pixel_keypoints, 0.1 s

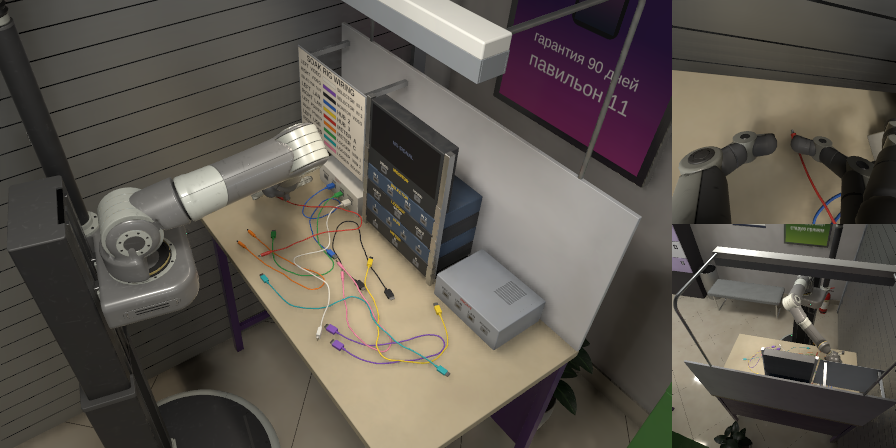R -212 -119 1969, -26 8 96, 85 -45 27, 16, tips 0 -21 158, 30 125 157, 0 18 161, -30 125 157. Camera 1338, 0 -73 -69

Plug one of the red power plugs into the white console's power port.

R450435508434449505446439507t500500500m500499500r500500501
